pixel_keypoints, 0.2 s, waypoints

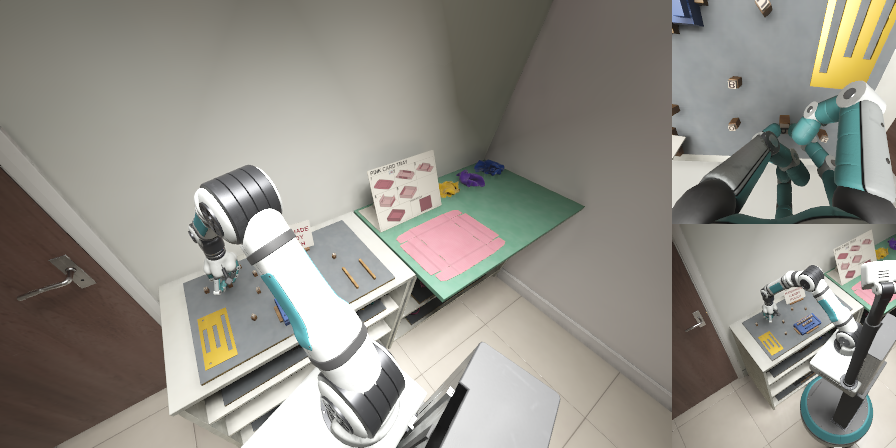R -379 204 890, -2 74 67, -95 -23 23, 29, tips 0 28 100, 25 -8 109, 8 9 146, -16 22 108, -10 -5 146. Base. Camera 854, 0 -74 -67

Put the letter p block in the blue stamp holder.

R401555493414587499404586487t500500500i500501501m494494495r500500500l507504496 B500500500
